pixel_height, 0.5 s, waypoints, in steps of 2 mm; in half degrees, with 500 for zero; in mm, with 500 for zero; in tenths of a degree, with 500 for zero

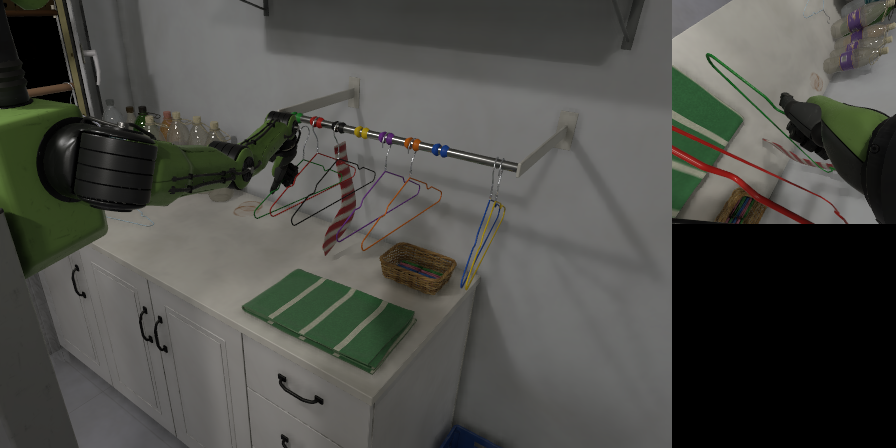R -95 573 1314, 58 81 4, -63 42 65, 0, tips 54 100 78, 23 46 56, 5 45 54, -12 42 47. Base. Camera 1733, 1 46 89, 100 -2 0

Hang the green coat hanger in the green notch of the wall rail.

R299188582502501500500t500500500i500502500m500502499r500502500 B500500500
